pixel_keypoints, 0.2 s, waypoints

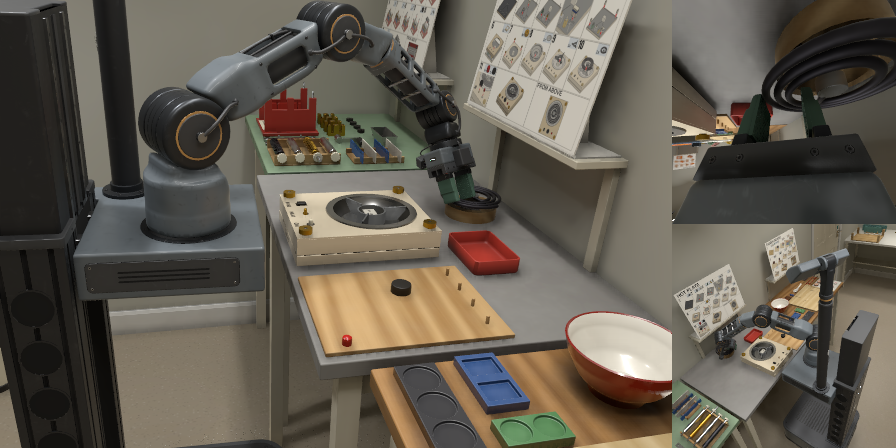R 264 -62 1294, 26 97 0, 78 -21 58, 40. Base. Camera 501, 5 -92 -40

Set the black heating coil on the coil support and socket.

R605356483611441486627434481 B499500500
